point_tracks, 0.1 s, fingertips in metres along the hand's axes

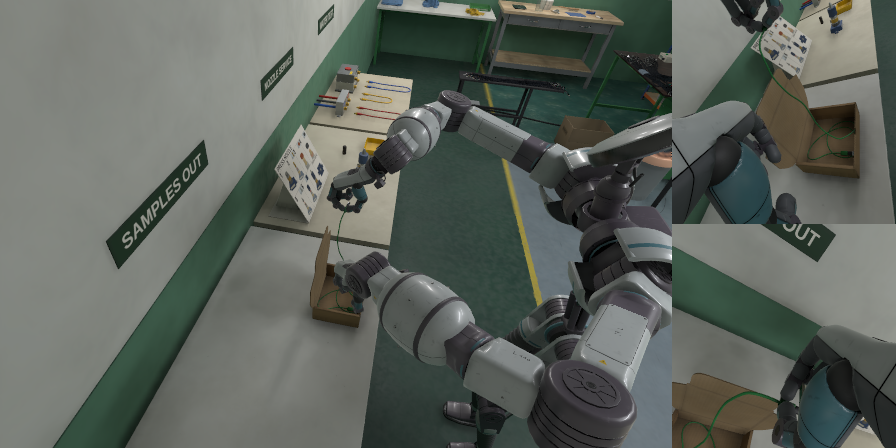R 29 -44 1240, -6 76 65, -92 -29 26, 0, tips 24 45 134, 27 68 135, 9 56 78. L 35 205 1106, -5 76 65, 41 61 -68, 26, tips 24 -26 133, 25 -90 135, 9 -54 92. Base. Camera 1166, 6 -76 -65
0: (347.2, 177.3, 1.162)
1: (347.1, 210.0, 1.237)
2: (341.3, 208.2, 1.243)
3 thumb: (0.024, 0.045, 0.134)
4 index: (0.027, 0.068, 0.135)
5 middle: (0.009, 0.056, 0.078)
10: (350.9, 266.7, 1.028)
11: (351.1, 302.0, 1.090)
12: (344.0, 289.9, 1.122)
13 thumb: (0.024, -0.026, 0.133)
14 index: (0.025, -0.090, 0.135)
15 middle: (0.009, -0.054, 0.092)
base: (0.000, 0.000, 0.000)

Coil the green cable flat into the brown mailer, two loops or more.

0: (349.5, 183.9, 1.191)
1: (349.1, 215.6, 1.266)
2: (343.8, 213.2, 1.273)
3 thumb: (0.025, 0.058, 0.126)
4 index: (0.029, 0.059, 0.132)
5 middle: (0.009, 0.056, 0.079)
10: (351.0, 266.7, 1.028)
11: (351.2, 302.1, 1.090)
12: (344.0, 289.9, 1.121)
14 index: (0.025, -0.091, 0.135)
15 middle: (0.009, -0.055, 0.092)
